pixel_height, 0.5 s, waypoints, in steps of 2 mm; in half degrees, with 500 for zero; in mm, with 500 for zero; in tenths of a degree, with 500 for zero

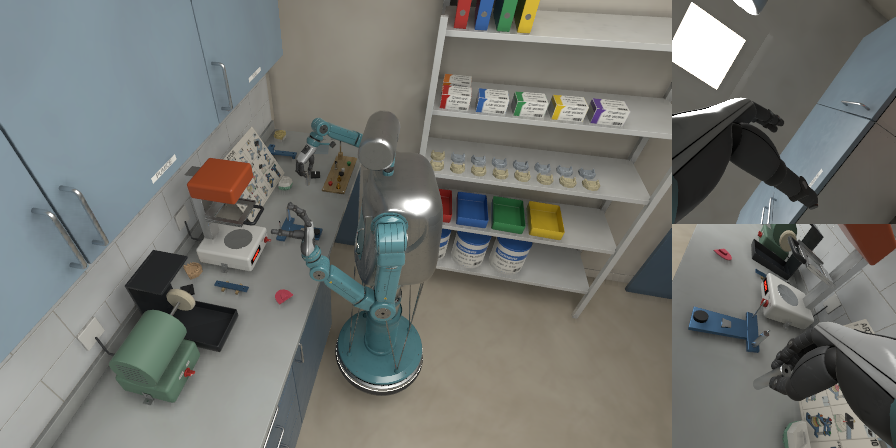R -147 1084 1510, 1 100 2, -78 2 -63, 8, tips 15 36 124, 25 58 125, 6 60 125. L -175 838 924, -85 -52 8, -53 84 -7, 96, tips 15 12 123, 21 -106 124, 4 -106 125. Base. Camera 2183, -1 68 73, 100 1 0

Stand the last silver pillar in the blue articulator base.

R293180564499470501492t502522491i497488495m499489495 L282218673500500500500 B500500500
